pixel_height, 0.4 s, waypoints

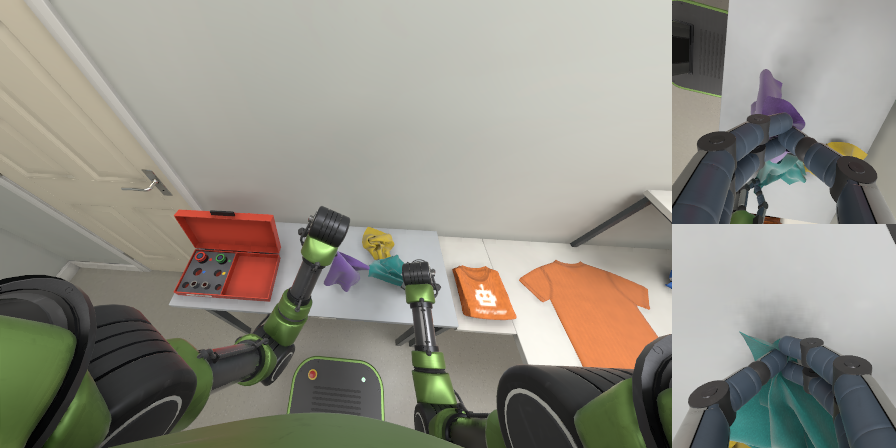R 280 838 320, 0 100 0, -62 0 -78, 0, tips 0 -6 146, 12 5 147, -12 4 146. L -19 624 356, 0 100 0, -6 0 100, 0, tips 0 4 145, 12 -2 146, -12 -5 147. Base. Camera 881, 0 81 59, 100 0 0

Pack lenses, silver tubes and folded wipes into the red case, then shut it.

R418287046500504500500t500522487i500481491m500484492 L324248256500499500500t500475484i500518490m500522489 B500500500
